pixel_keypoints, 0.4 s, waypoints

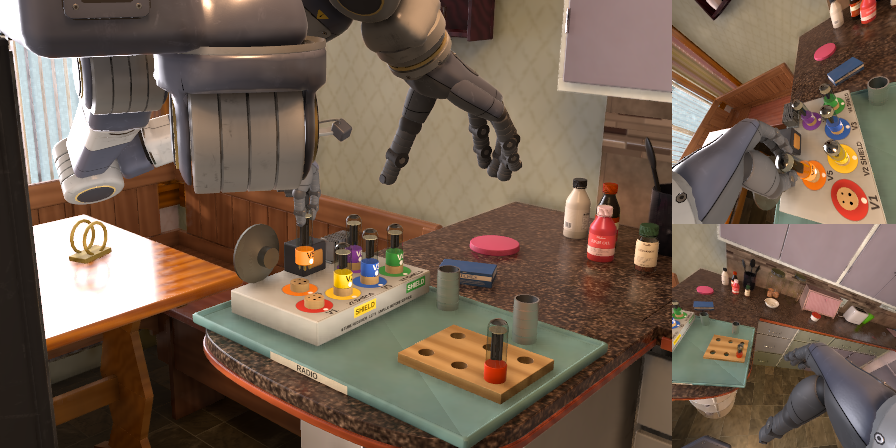R 107 -59 827, -10 85 52, 91 -14 39, 96, tips 15 -12 123, 21 106 124, 4 106 125, -13 107 122, -28 104 102. L -56 -16 1412, 0 96 29, -22 28 -93, 23, tips 16 -28 124, 24 -66 125, 6 -66 125, -10 -42 56, -22 -42 51. Base. Camera 603, 0 -95 -30

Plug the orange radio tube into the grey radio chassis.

R624246500t500500500 L463401510461504515464497505t502480494i498511497m499510496r500500500l500500500 B500500500
